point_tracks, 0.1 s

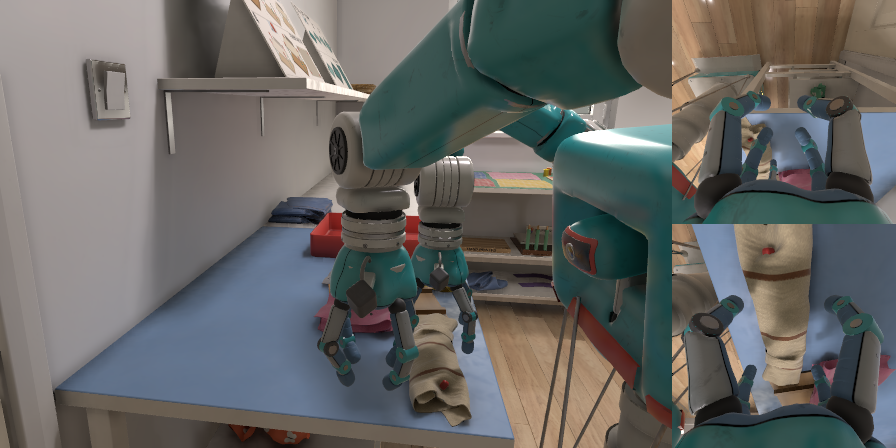R 143 150 678, -1 97 24, -55 -20 81, 108, tips 0 -61 123, 61 0 123, 0 61 123, -61 0 123. L 35 141 469, 0 97 24, -82 14 -56, 43, tips 0 29 123, 28 0 123, 0 -28 123, -28 0 123. Base. Camera 371, 0 -97 -24
0: (438.2, 247.4, 0.649)
1: (467.8, 345.0, 0.626)
2: (403.9, 311.2, 0.730)
3: (0.000, -0.061, 0.123)
4: (0.061, 0.000, 0.123)
5: (0.000, 0.061, 0.123)
6: (-0.061, 0.000, 0.123)
10: (372.1, 248.8, 0.441)
11: (344.7, 373.3, 0.452)
12: (393.8, 354.1, 0.487)
13: (0.000, 0.029, 0.123)
14: (0.028, 0.000, 0.123)
15: (0.000, -0.028, 0.123)
16: (-0.028, 0.000, 0.123)
base: (0.000, 0.000, 0.000)

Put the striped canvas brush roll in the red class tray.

0: (438.4, 252.8, 0.652)
1: (469.8, 350.1, 0.629)
2: (402.8, 315.8, 0.732)
3: (0.000, -0.062, 0.123)
4: (0.062, 0.000, 0.123)
5: (0.000, 0.062, 0.123)
6: (-0.062, 0.000, 0.123)
10: (371.9, 248.9, 0.441)
11: (344.2, 373.6, 0.451)
12: (394.0, 354.1, 0.487)
15: (0.000, -0.029, 0.123)
